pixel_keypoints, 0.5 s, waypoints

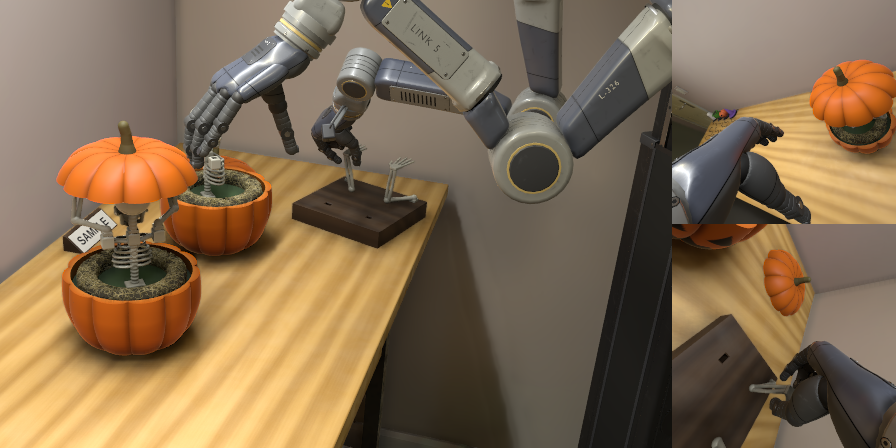R 20 -122 1749, 38 63 68, -81 -13 57, 14, tips 15 27 125, 15 69 126, 6 43 74, -10 41 66, -22 39 60. L -109 -89 1099, -6 90 43, 94 -10 33, 96, tips 15 12 123, 21 -106 124, 4 -106 125, -13 -107 122, -28 -104 102. Base. Camera 737, 6 -90 -43

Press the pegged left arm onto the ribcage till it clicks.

R485334500514402503505401498t500510500i500490500m500500500r500500500l500500500 L409237500454381500359392500 B500500500
